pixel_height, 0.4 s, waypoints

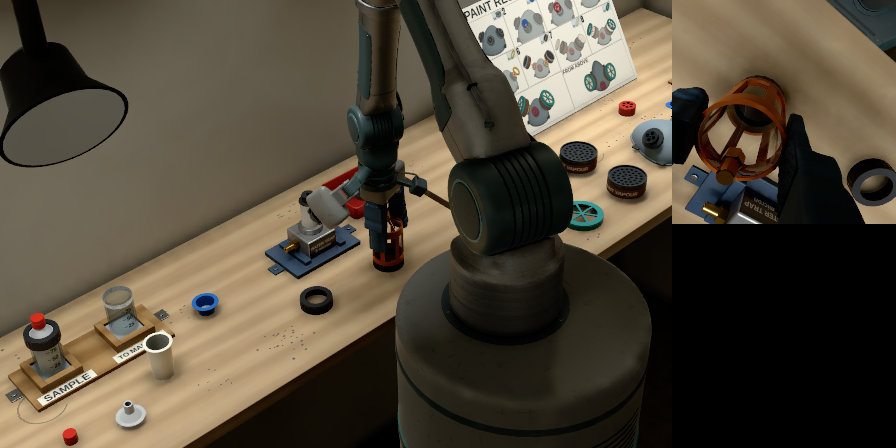R 7 1214 1564, 0 100 0, -51 0 -86, 58. Base. Camera 1279, -3 60 80, 100 6 0

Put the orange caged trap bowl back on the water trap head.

R371215122500457499488
